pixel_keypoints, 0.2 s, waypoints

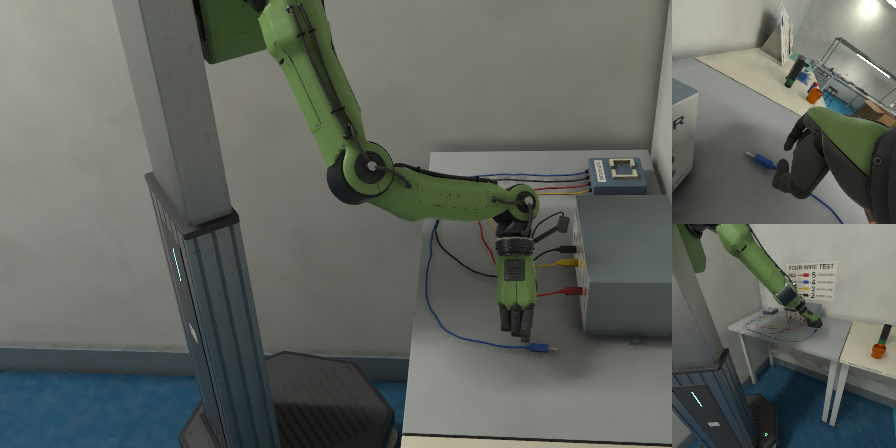R 325 190 1506, 15 89 43, -24 46 -86, 7, tips 18 31 107, 18 63 108, 7 44 74, -10 40 66. Base. Camera 1061, -9 -82 -56

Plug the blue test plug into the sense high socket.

R684583503688666503687677506t500500500i500501500m500500500r500500499 B500500500
